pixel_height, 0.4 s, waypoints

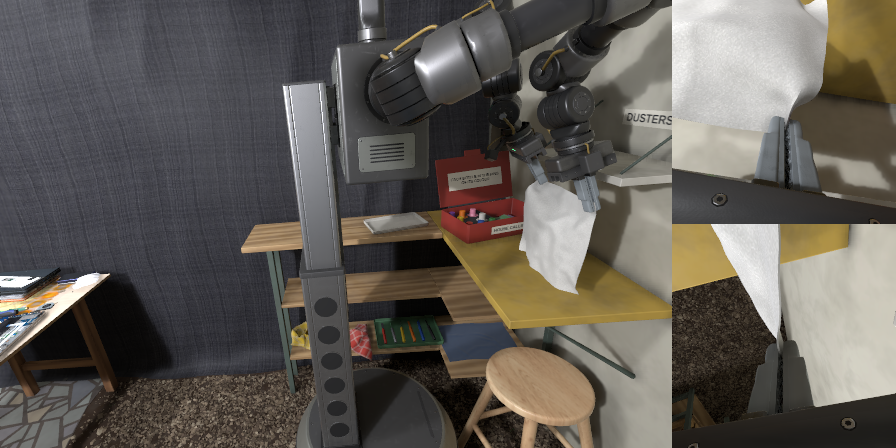R 513 266 690, 29 94 -19, 96 -28 6, 2. L 520 258 895, 50 86 -5, 10 0 100, 2. Base. Camera 548, -3 36 93, 100 8 0

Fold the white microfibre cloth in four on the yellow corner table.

R591206278498500498499 L542179286501488500499 B500500500
